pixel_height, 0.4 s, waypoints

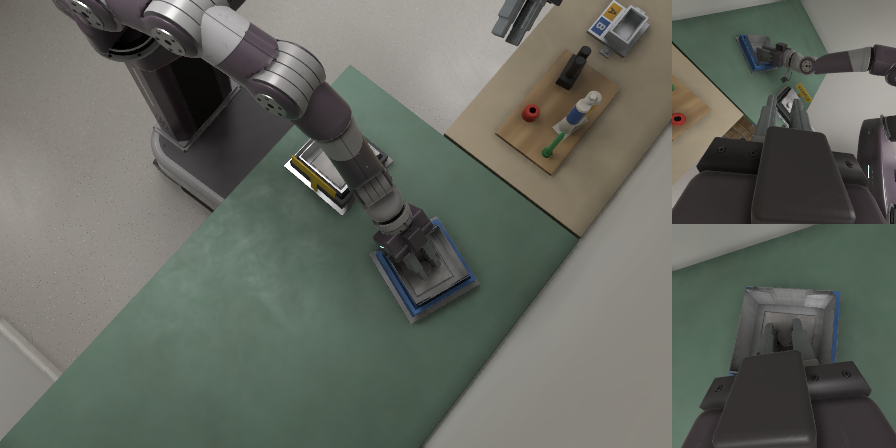R 194 1279 268, 52 69 -50, -70 0 -71, 25. L 303 1018 607, -44 47 -76, -84 -53 15, 22. Base. Camera 1314, 2 96 26, 100 -2 0

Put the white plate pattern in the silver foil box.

R425266033501499502517 L507033295 B500500500
